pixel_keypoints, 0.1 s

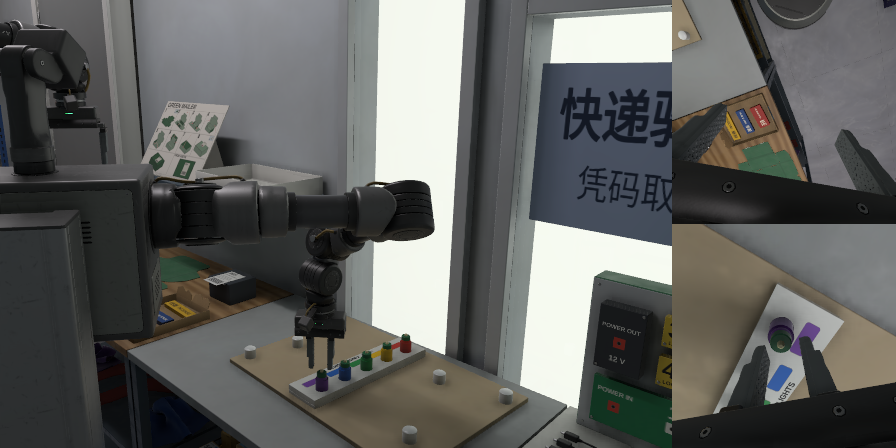R -35 316 1329, 0 97 25, -99 -4 12, 32. L -598 -149 1345, -1 97 25, -98 4 -19, 110. Base. Camera 737, 0 -97 -25

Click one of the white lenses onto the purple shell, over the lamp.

R472620519486692519459691518 L236324500 B500500500
